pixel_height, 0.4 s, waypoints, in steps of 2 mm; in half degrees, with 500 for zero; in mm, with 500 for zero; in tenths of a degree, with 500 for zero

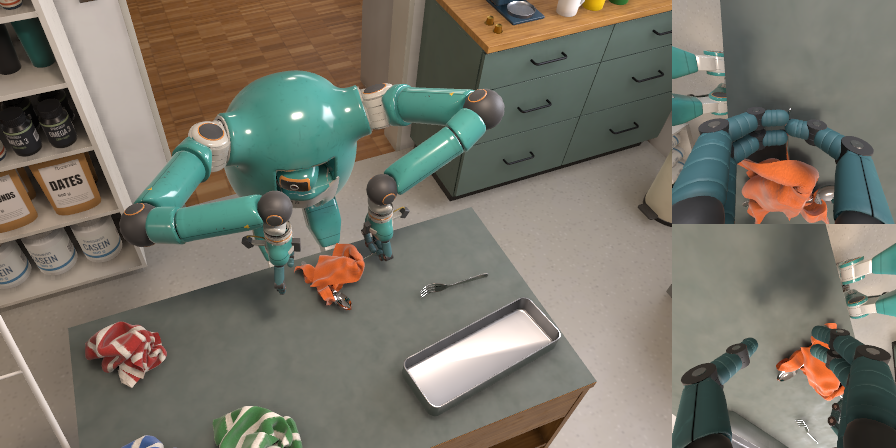R -130 1128 822, 0 100 1, 6 -1 100, 59, tips 0 -38 146, 12 38 146, -12 38 146. L 99 1217 959, 0 100 1, 45 1 -90, 0, tips 0 10 131, 12 -4 129, -12 -3 129. Base. Camera 2101, -1 76 66, 100 1 0

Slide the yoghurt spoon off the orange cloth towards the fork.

R286273486500499500501t500500500i500500501m500500500 L381251442500500500500t500491495i500506497m500505497 B500500500
